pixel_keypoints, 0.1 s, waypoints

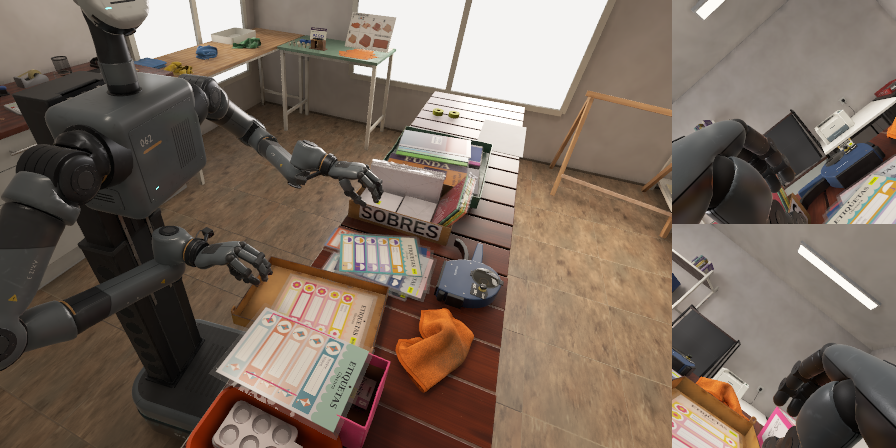R -171 118 820, 71 67 20, 62 -46 -64, 30, tips 16 23 123, 26 70 124, 6 70 124, -13 40 67. L 92 -68 1019, 56 77 29, -72 29 63, 30, tips 17 -23 124, 26 -70 125, 6 -70 125, -13 -40 67. Base. Camera 1662, 4 -78 -63

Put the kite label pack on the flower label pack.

R358560474401617452408598442t500500500i500501500m500500500r500500499 L508409499524467502540456497t500500500i500500500m500500500r500500500 B500500500
